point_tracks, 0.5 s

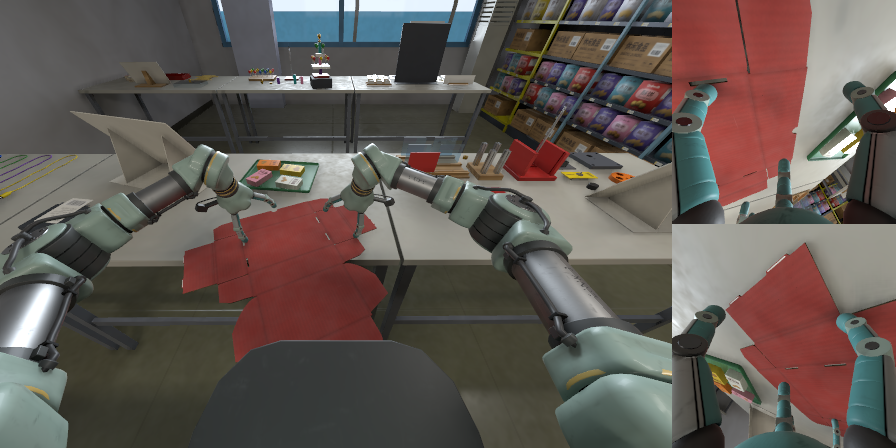R 44 -32 716, -15 42 90, -64 65 -41, 135, tips 0 -78 147, 58 41 149, -67 39 147. L -274 -31 712, 3 40 91, -82 -52 25, 142, tips 0 78 147, 70 -47 144, -68 -39 146. Base. Head 0 42. Camera 509, 0 -73 -68
0: (357.8, 192.7, 0.609)
1: (363.2, 198.2, 0.748)
2: (333.2, 228.9, 0.685)
3: (0.000, -0.078, 0.147)
4: (0.058, 0.041, 0.149)
5: (-0.067, 0.039, 0.147)
10: (231.9, 193.5, 0.602)
11: (231.0, 200.7, 0.732)
12: (267.8, 226.7, 0.691)
13: (0.000, 0.078, 0.147)
14: (0.070, -0.047, 0.144)
15: (-0.068, -0.039, 0.146)
base: (0.000, 0.000, 0.000)
head: (0.000, 0.742)

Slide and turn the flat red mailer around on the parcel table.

0: (375.5, 183.4, 0.645)
1: (380.4, 190.5, 0.783)
2: (349.5, 218.0, 0.725)
4: (0.065, 0.041, 0.147)
10: (247.8, 212.4, 0.552)
11: (246.4, 219.1, 0.685)
12: (283.2, 249.5, 0.630)
13: (0.000, 0.078, 0.146)
14: (0.068, -0.047, 0.145)
15: (-0.067, -0.039, 0.146)
